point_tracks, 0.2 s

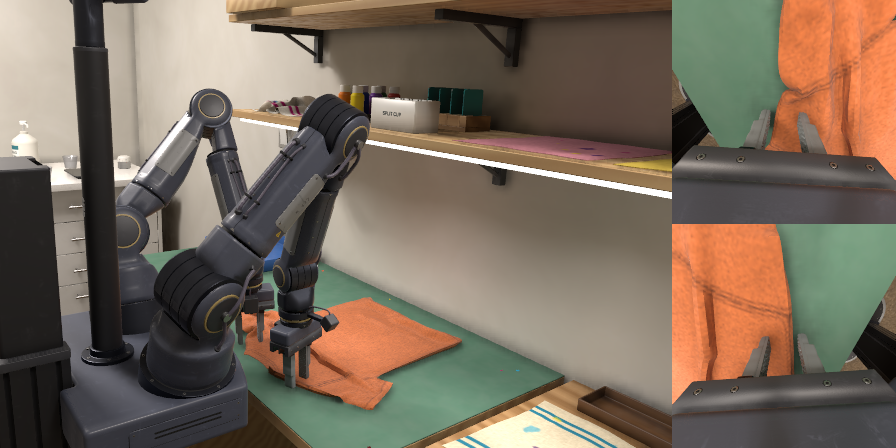R -78 308 1222, 0 96 27, -56 22 -80, 34. L -198 260 1396, 0 96 27, 96 -8 27, 35. Base. Camera 615, 4 -97 -24
0: (295.3, 320.8, 1.190)
1: (304.2, 370.0, 1.244)
2: (287.7, 381.3, 1.200)
10: (247.0, 287.4, 1.363)
11: (261.0, 334.5, 1.403)
12: (237.2, 337.5, 1.388)
base: (0.000, 0.000, 0.000)

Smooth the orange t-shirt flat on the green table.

0: (295.4, 321.4, 1.191)
1: (304.3, 370.5, 1.245)
2: (287.7, 381.9, 1.201)
10: (247.0, 288.4, 1.364)
11: (260.9, 335.4, 1.404)
12: (237.2, 338.5, 1.389)
